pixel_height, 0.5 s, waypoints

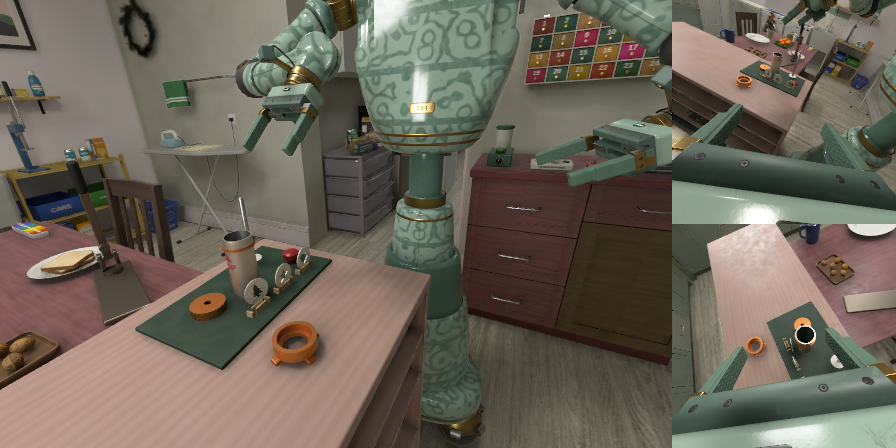R -128 73 577, -47 70 -53, -75 0 66, 110. L 353 124 495, -92 35 19, 19 -5 98, 110. Base. Camera 379, -2 38 93, 100 6 0

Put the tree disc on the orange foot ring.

R277211175 L543239124 B500500500
